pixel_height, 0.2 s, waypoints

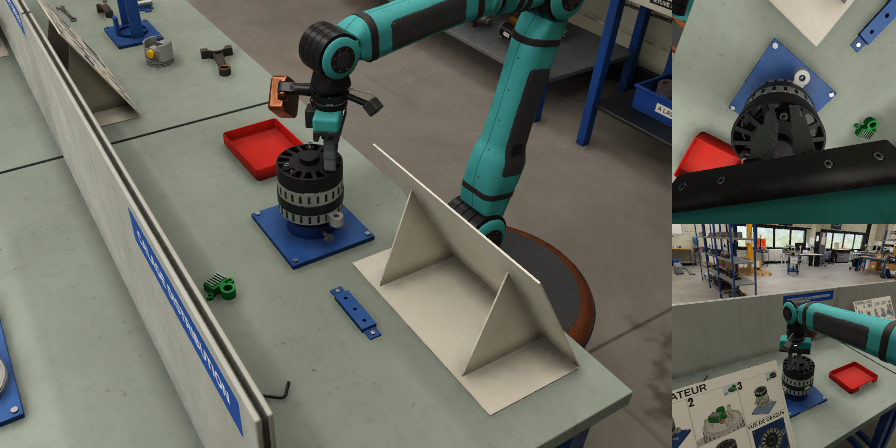R -13 708 1114, 1 100 0, -15 0 -99, 17. Base. Camera 894, 0 61 79, 100 1 0

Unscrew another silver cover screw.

R330160186500568500500 B500500500
